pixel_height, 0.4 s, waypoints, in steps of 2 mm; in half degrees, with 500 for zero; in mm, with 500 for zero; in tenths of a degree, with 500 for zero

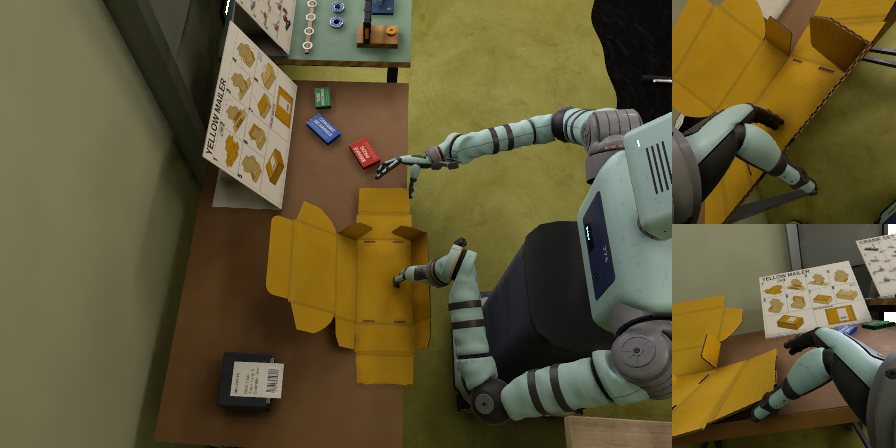R 103 1331 737, -54 46 -71, -84 -28 46, 81, tips 12 -11 103, 18 89 104, 3 89 105. L 151 1341 462, 13 99 -2, 98 -13 -15, 81, tips 13 10 103, 18 -89 104, 3 -91 105. Base. Camera 2183, -4 90 43, 100 4 0

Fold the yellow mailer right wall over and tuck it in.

R383188434486479479500t502502501i500499500m500500500 L416286416499517496500t499500500i500500500m501493499 B500500500
